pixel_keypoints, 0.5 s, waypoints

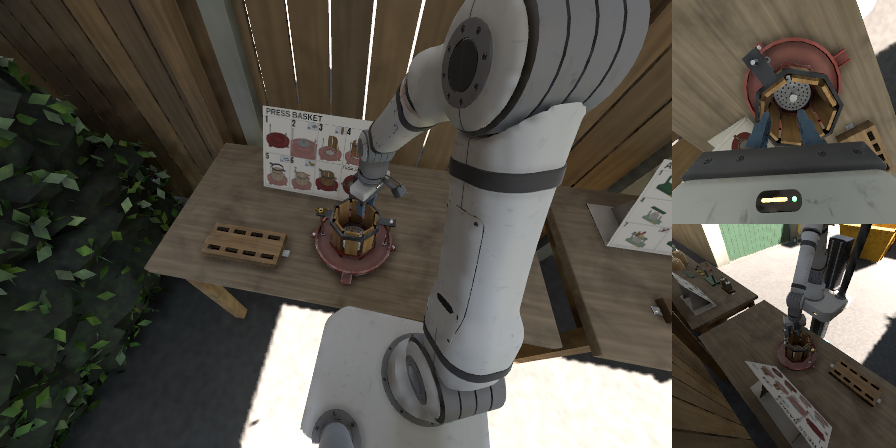R 87 -50 742, -1 55 84, -67 62 -41, 38. Base. Camera 784, 0 -55 -83

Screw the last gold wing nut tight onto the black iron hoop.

R534431500 B441500500
